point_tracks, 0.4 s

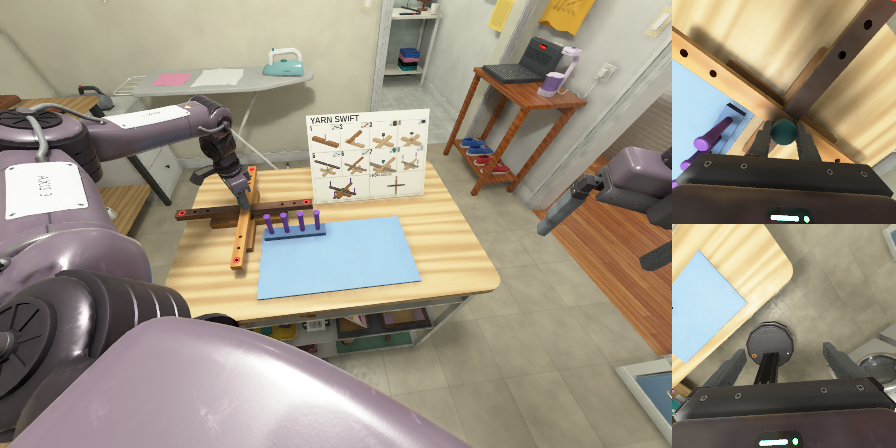R 356 25 324, 0 63 77, 88 36 -30, 110. L -298 -70 761, 0 63 77, -63 -60 49, 32. Base. Head 28 51. Camera 643, 0 -63 -78
0: (701.0, 170.2, 0.231)
1: (541.6, 223.6, 0.343)
2: (657.4, 260.7, 0.304)
10: (229.2, 171.0, 0.669)
11: (238.7, 196.7, 0.774)
12: (245.9, 205.6, 0.749)
base: (0.000, 0.000, 0.000)
head: (0.492, 0.884)

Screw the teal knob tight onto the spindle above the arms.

0: (700.6, 170.5, 0.231)
1: (541.4, 223.7, 0.343)
2: (657.0, 260.9, 0.304)
10: (229.0, 171.3, 0.669)
11: (241.4, 194.8, 0.780)
12: (242.9, 208.0, 0.743)
